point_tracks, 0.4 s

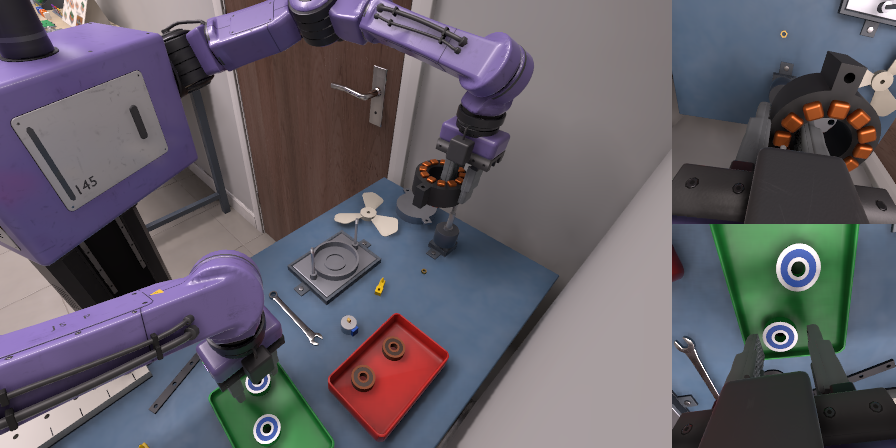R -120 224 501, -2 73 68, -72 46 -51, 46. L 217 -61 618, -2 73 68, -69 -50 52, 28. Base. Camera 544, 1 -73 -68
0: (238.3, 334.3, 0.419)
1: (271.0, 361.1, 0.518)
2: (233.0, 392.1, 0.484)
10: (475.0, 128.0, 0.536)
11: (443.7, 183.3, 0.630)
12: (466.9, 195.3, 0.605)
base: (0.000, 0.000, 0.000)

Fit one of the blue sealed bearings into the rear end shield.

0: (239.3, 333.8, 0.426)
1: (271.7, 360.3, 0.525)
2: (234.3, 390.9, 0.491)
10: (475.3, 125.0, 0.532)
11: (449.7, 184.0, 0.620)
12: (459.4, 189.1, 0.609)
